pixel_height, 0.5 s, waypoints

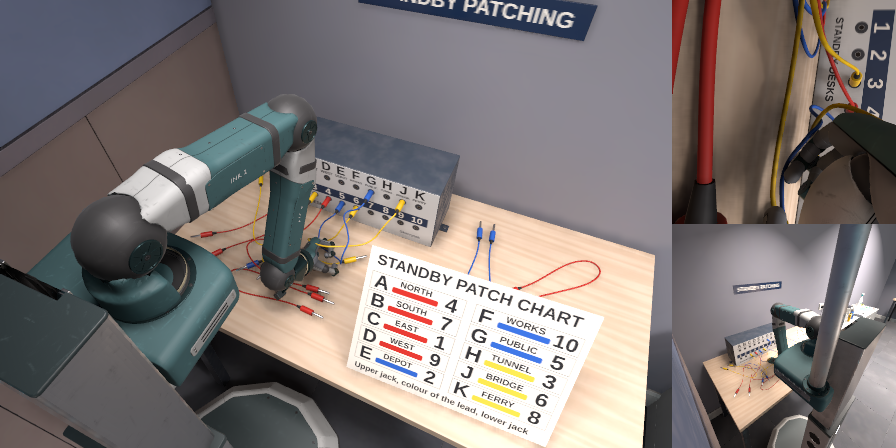R -40 960 696, 74 66 12, -13 -4 99, 14, tips 17 26 107, 17 67 107, 7 44 74. Base. Camera 963, -3 76 65, 100 5 0

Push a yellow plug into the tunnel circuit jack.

R346259000500505501501t500499500i499501501m500500500
